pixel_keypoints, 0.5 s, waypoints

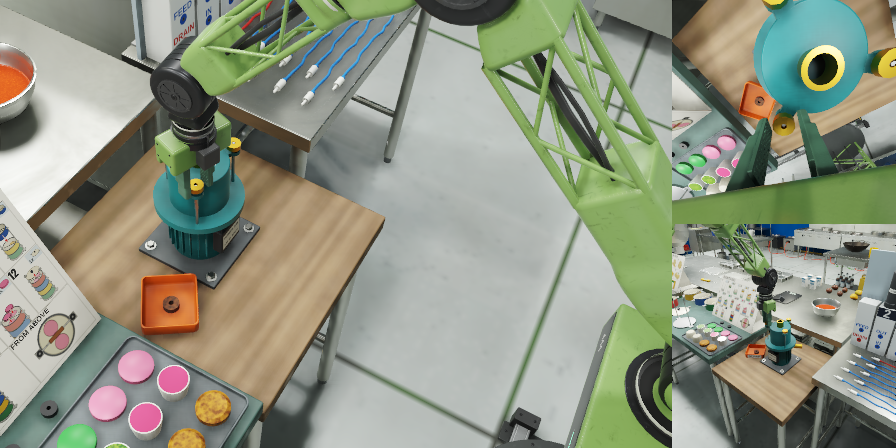R -232 -59 1229, -12 61 78, 71 -50 50, 34. Base. Camera 1190, 12 -61 -78

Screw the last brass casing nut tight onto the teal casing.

R358371500355451507365442493 B500500500
